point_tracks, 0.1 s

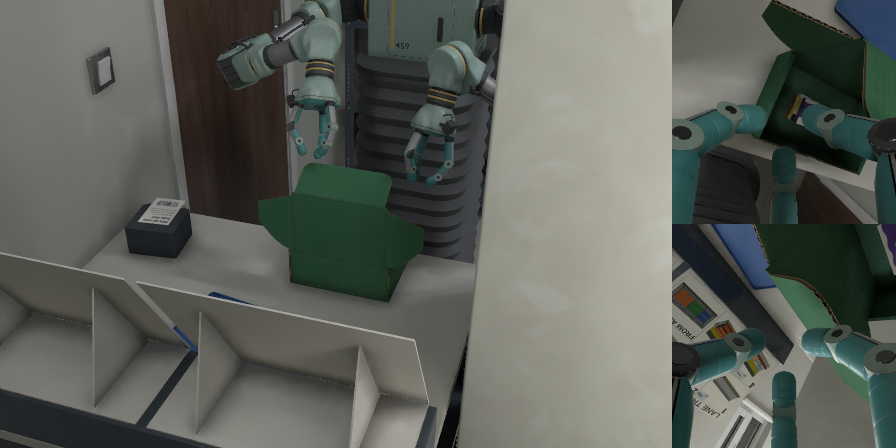R -45 -153 1618, -7 99 -9, 98 8 20, 29, tips 0 -23 147, 20 11 147, -20 12 147. L 174 -99 1626, -25 95 18, -72 -6 -69, 29, tips 0 23 147, 19 -11 146, -19 -11 146. Base. Camera 1051, -1 -84 -54
0: (317.4, 91.9, 1.629)
1: (301.4, 147.5, 1.613)
2: (325.0, 150.0, 1.623)
3: (0.000, -0.023, 0.147)
4: (0.020, 0.011, 0.147)
5: (-0.020, 0.012, 0.147)
10: (434.7, 118.9, 1.604)
11: (411.2, 174.1, 1.609)
12: (426.4, 176.6, 1.642)
13: (0.000, 0.023, 0.147)
14: (0.019, -0.011, 0.146)
15: (-0.019, -0.011, 0.146)
base: (0.000, 0.000, 0.000)

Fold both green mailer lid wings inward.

0: (280.0, 99.3, 1.602)
1: (272.2, 158.7, 1.601)
2: (296.4, 157.2, 1.608)
5: (-0.020, 0.011, 0.147)
10: (433.4, 132.1, 1.553)
11: (409.8, 189.3, 1.570)
12: (428.9, 190.7, 1.597)
